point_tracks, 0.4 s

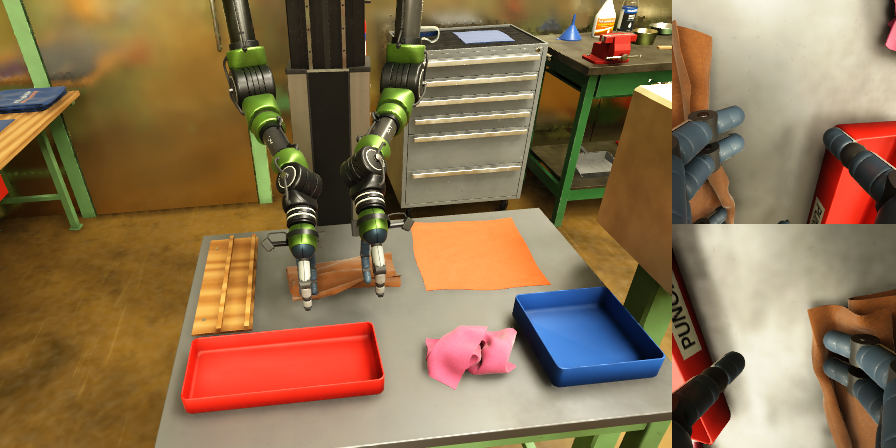R -58 147 1029, 7 97 23, -4 -22 97, 59, tips 0 -39 146, 12 38 147, -12 37 147. L 82 118 1011, 8 97 22, 10 21 -97, 59, tips 0 39 146, 12 -38 147, -12 -38 147. Base. Camera 1560, -4 -84 -54
0: (301.7, 238.3, 1.002)
1: (306.5, 301.3, 0.991)
2: (307.3, 287.4, 1.068)
3: (0.000, -0.039, 0.146)
4: (0.012, 0.038, 0.147)
5: (-0.012, 0.037, 0.147)
10: (371.5, 223.7, 0.984)
11: (378.8, 287.7, 0.973)
12: (371.7, 274.9, 1.050)
13: (0.000, 0.039, 0.146)
14: (0.012, -0.038, 0.147)
15: (-0.012, -0.038, 0.147)
base: (0.000, 0.000, 0.000)

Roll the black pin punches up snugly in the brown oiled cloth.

0: (302.0, 239.7, 1.004)
1: (306.8, 302.8, 0.992)
2: (307.5, 288.7, 1.069)
4: (0.012, 0.037, 0.147)
10: (375.1, 214.0, 0.994)
11: (382.4, 277.2, 0.982)
12: (375.0, 265.2, 1.059)
13: (0.000, 0.038, 0.146)
14: (0.012, -0.037, 0.147)
15: (-0.012, -0.037, 0.147)
